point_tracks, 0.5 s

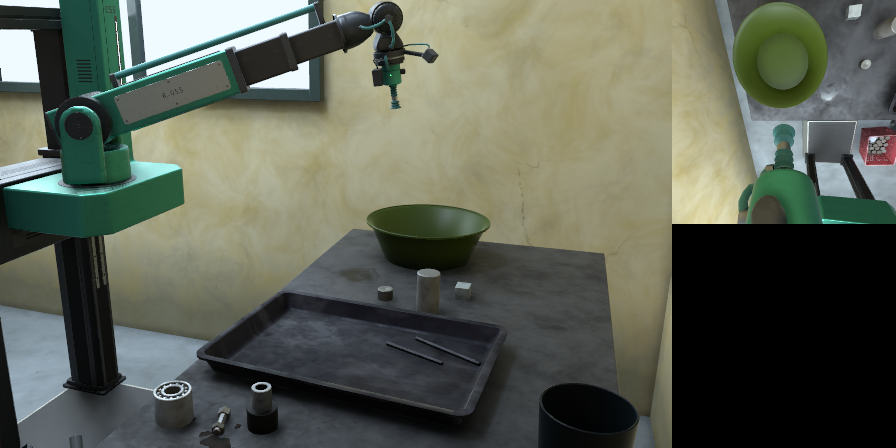R 133 -258 1442, 15 93 34, -18 37 -91, 40. Camera 508, 0 -96 -28
0: (388.3, 52.1, 1.401)
1: (396.0, 104.4, 1.469)
2: (393.4, 109.8, 1.415)

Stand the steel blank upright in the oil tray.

0: (382.5, 86.2, 1.330)
1: (400.2, 138.6, 1.390)
2: (393.4, 145.8, 1.337)
